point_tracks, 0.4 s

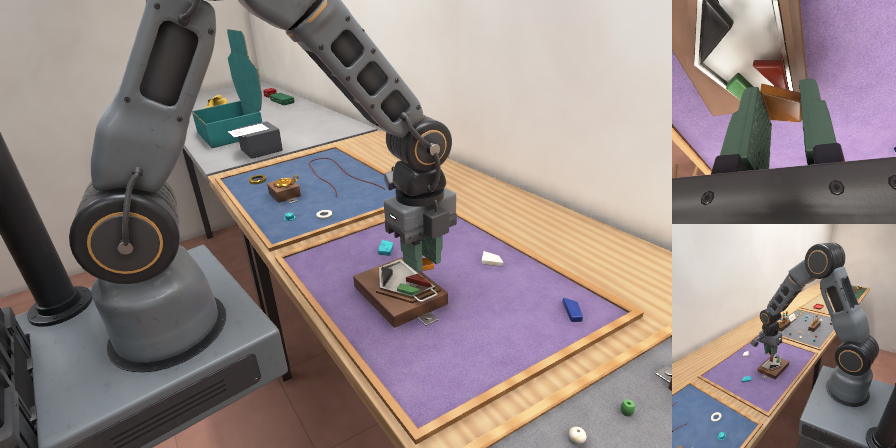R 135 50 720, 12 88 47, 88 -31 36, 24. Base. Camera 477, -11 -87 -47
0: (418.4, 185.0, 0.663)
1: (409.2, 259.8, 0.711)
2: (432.2, 250.3, 0.728)
base: (0.000, 0.000, 0.000)

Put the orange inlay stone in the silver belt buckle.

0: (401.5, 188.2, 0.689)
1: (395.2, 260.0, 0.737)
2: (413.3, 250.7, 0.755)
